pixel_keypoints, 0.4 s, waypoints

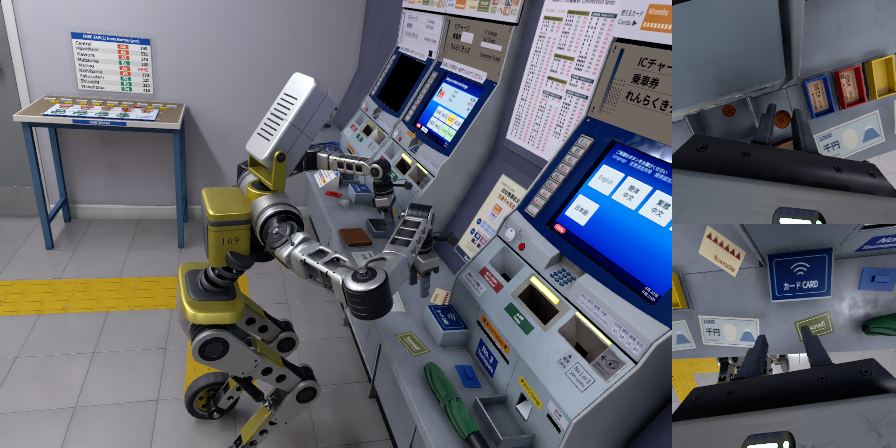R 214 162 1185, 8 86 51, 36 45 -82, 47. L 194 5 1617, 22 91 34, -29 39 -87, 22. Base. Camera 778, 11 -89 -44

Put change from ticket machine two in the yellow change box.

R582534500 L557465461559519456565515448 B500500500
